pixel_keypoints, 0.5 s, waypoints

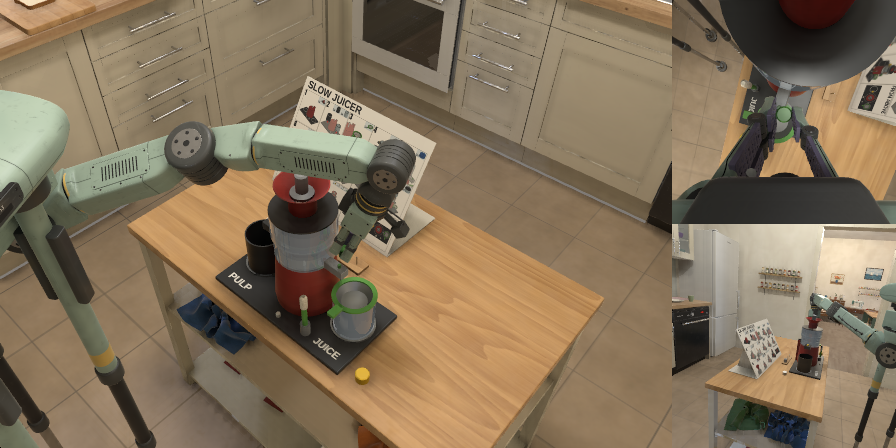R 18 43 1205, -30 56 77, 45 -63 63, 19. Base. Camera 1100, -1 -72 -70

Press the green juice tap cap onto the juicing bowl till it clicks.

R523497489499545502511532494 B500500500
